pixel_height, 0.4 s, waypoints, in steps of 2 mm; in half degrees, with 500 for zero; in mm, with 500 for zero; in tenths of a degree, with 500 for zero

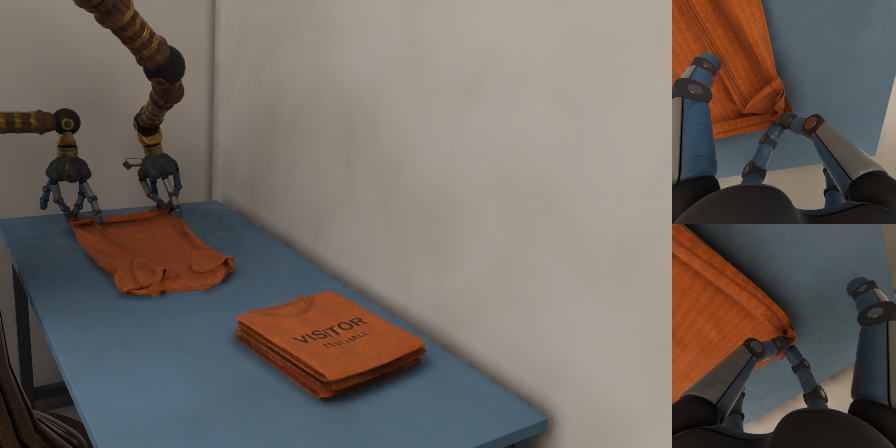R -525 630 2129, 19 97 13, 81 -23 54, 0, tips 0 -7 179, 115 0 177, 3 11 177, -116 0 177. L -783 632 1968, 0 100 0, -43 0 -90, 0, tips 0 7 180, 116 0 177, 1 -12 179, -116 0 177. Base. Camera 1489, 2 30 96, 100 -7 0

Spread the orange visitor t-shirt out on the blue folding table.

R165202431500500500500t500531476i500500500m497462470r500500500 L070211430500468500500t500468476i500500500m498543466r500500501 B500500500
